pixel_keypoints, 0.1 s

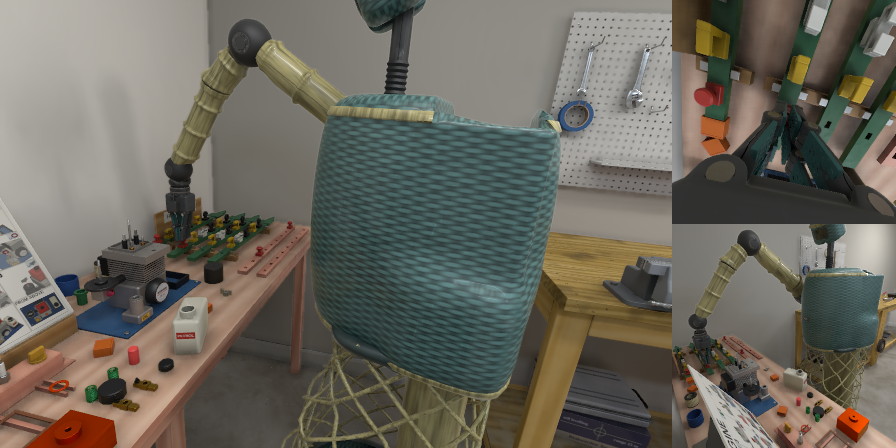R -540 36 1256, -7 95 30, 98 13 -17, 6. Base. Camera 529, 7 -95 -29

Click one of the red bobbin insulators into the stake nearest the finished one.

R345471504343520505352521503 B500500500
